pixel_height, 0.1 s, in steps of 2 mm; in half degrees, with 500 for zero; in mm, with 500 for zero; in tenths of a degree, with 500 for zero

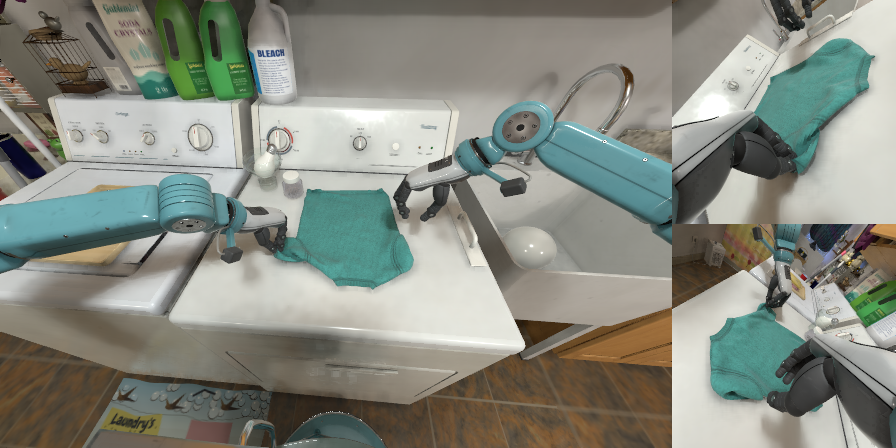R 171 333 352, 0 100 -1, -94 0 34, 23, tips 15 28 124, 21 66 125, 4 66 125. L -137 408 322, 1 100 2, -63 2 -77, 0, tips 14 -41 125, 22 -50 126, 6 -48 124. Base. Camera 1356, 0 72 70, 100 0 0

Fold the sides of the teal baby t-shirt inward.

R414213511t500500500i500500500m500500500 L272244474499510501500t506465482i496524488m499509495 B500500500
